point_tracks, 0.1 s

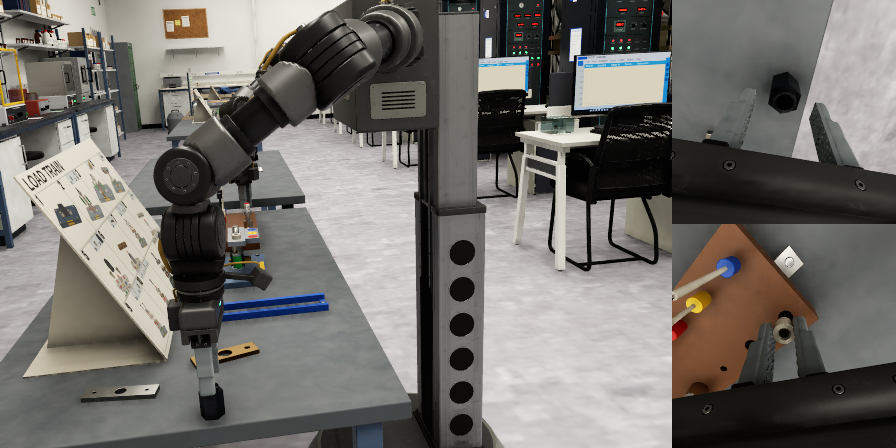R -281 -63 1940, 4 97 25, 34 -25 91, 19. L -179 213 877, 5 97 25, 10 24 -97, 54. Base. Camera 1242, -5 -97 -25
0: (242.1, 164.6, 1.910)
1: (242.0, 204.1, 1.922)
2: (247.9, 201.3, 1.958)
10: (200.2, 294.3, 0.848)
11: (205.9, 387.1, 0.842)
12: (211.0, 362.2, 0.913)
base: (0.000, 0.000, 0.000)

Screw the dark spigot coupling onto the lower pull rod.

0: (240.5, 153.9, 1.869)
1: (242.3, 193.6, 1.890)
2: (244.8, 192.2, 1.909)
10: (201.4, 305.9, 0.852)
11: (207.2, 398.4, 0.846)
12: (212.3, 372.8, 0.917)
